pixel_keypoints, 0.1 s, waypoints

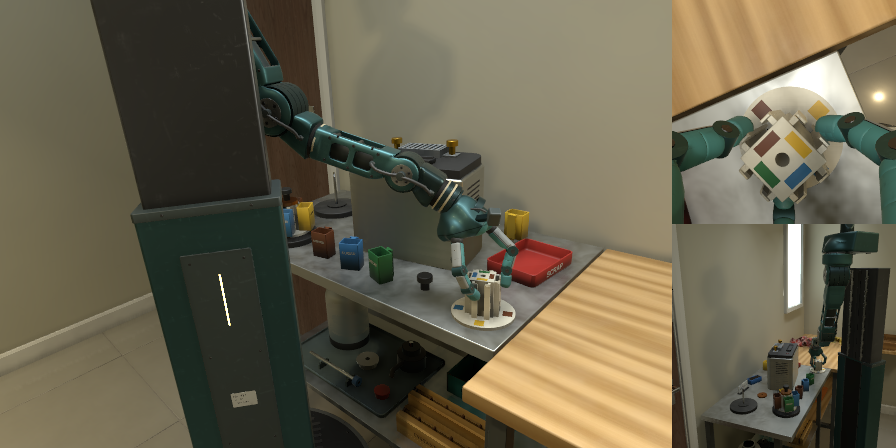R 258 107 804, 30 95 3, -93 28 25, 56, tips 0 -35 152, 31 18 152, -32 18 152. Base. Camera 470, -9 -93 -36

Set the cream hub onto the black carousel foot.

R625493500663584503628596498t500513496i482490493m519489493 B500500500
